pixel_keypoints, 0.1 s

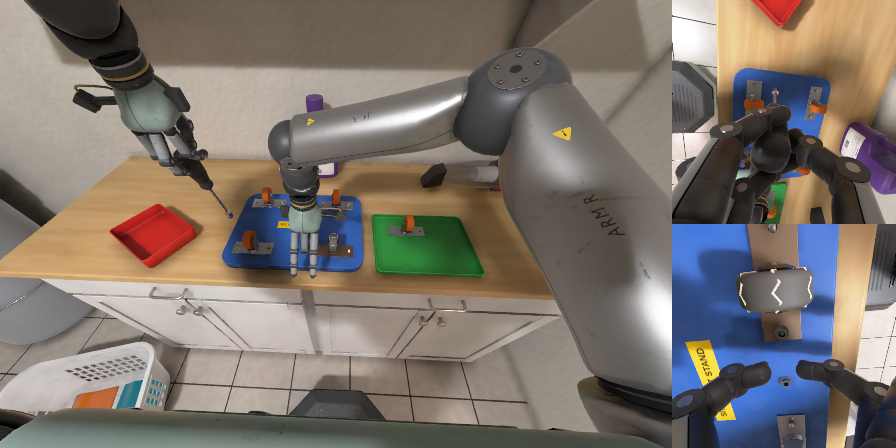R -73 51 613, -1 68 74, -5 74 -67, 20, tips 0 -20 129, 23 102 129, 0 18 131, -23 102 129. L -286 -132 437, -4 47 88, -3 -88 47, 24, tips 0 10 144, 23 -3 147, 0 -31 146, -23 11 141. Base. Camera 541, 0 -68 -74

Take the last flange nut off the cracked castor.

R471482503476518507474538498t500500500i500500499m500500500 L310308499356390491351406507t500486494i500500500m500524492r500501499 B500500500
